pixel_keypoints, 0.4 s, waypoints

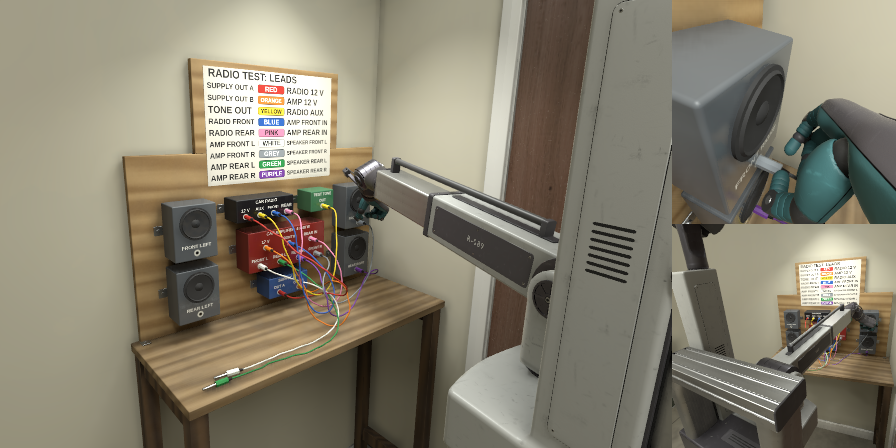R 90 -13 1433, -36 77 53, 70 -15 70, 5, tips 17 30 104, 18 65 105, 7 36 84, -8 31 76, -18 32 69. Base. Camera 1419, 2 -97 -24

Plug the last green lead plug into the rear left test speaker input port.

R541432441523484434529481442t500500500i500500500m499501502r500500501l501500501 B500500500
